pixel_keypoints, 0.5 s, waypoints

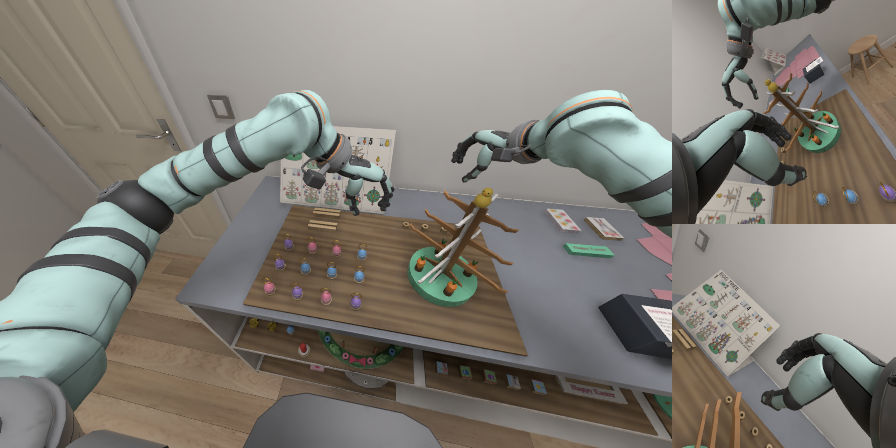R 274 -122 484, -18 48 86, -5 -88 48, 40, tips 13 13 105, 20 65 105, 6 65 105. L 65 -33 440, 13 73 67, -97 24 -8, 40, tips 13 -13 105, 20 -66 105, 6 -66 105. Base. Head 10 41. Camera 583, -1 -71 -70

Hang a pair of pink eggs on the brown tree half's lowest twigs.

R570425718542485670547457673t500500500i500500500m500500500 L435452702437533619465516645t500500500i500500500m500500500
